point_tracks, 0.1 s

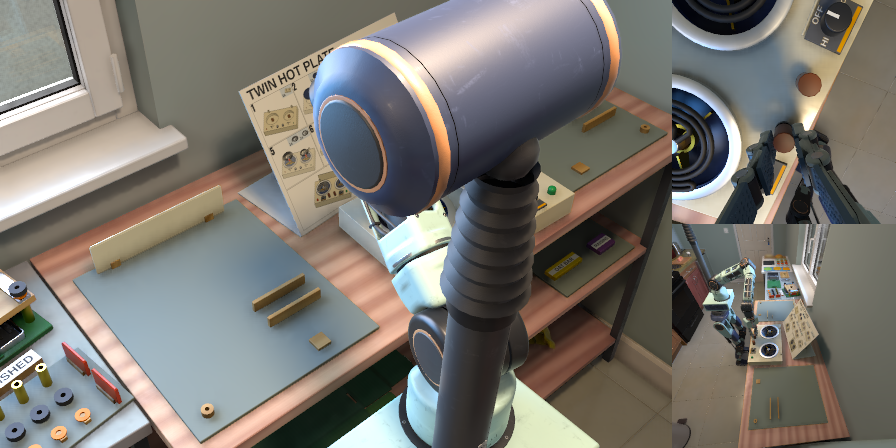R 275 -15 1485, 1 74 67, 97 17 -20, 22. Base. Camera 1085, -1 -75 -67
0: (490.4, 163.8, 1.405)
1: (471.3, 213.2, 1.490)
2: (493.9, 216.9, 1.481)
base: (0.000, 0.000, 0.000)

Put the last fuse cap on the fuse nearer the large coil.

0: (490.3, 164.7, 1.407)
1: (477.1, 214.4, 1.490)
2: (487.8, 217.2, 1.484)
